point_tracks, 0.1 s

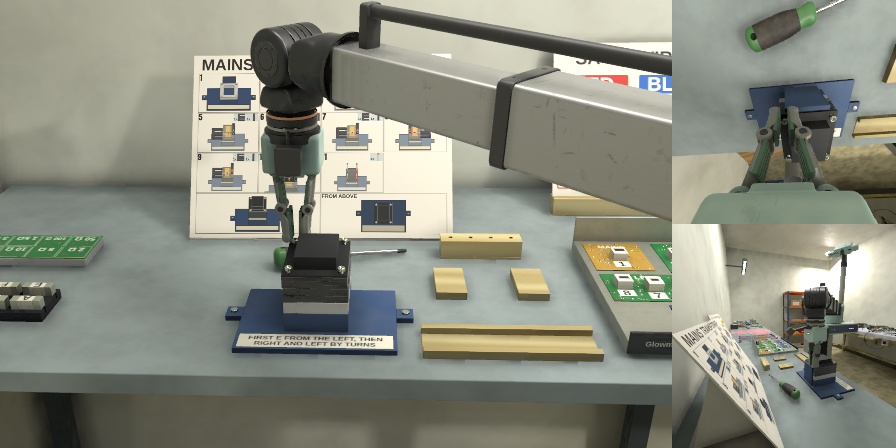R -52 7 960, 1 91 41, 99 3 -11, 9. Base. Camera 505, -2 -91 -41
0: (291.9, 140.5, 0.910)
1: (284.3, 227.6, 0.961)
2: (306.4, 228.4, 0.958)
base: (0.000, 0.000, 0.000)

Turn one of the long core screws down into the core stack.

0: (286.8, 140.8, 0.910)
1: (275.7, 231.8, 0.950)
2: (305.1, 225.1, 0.968)
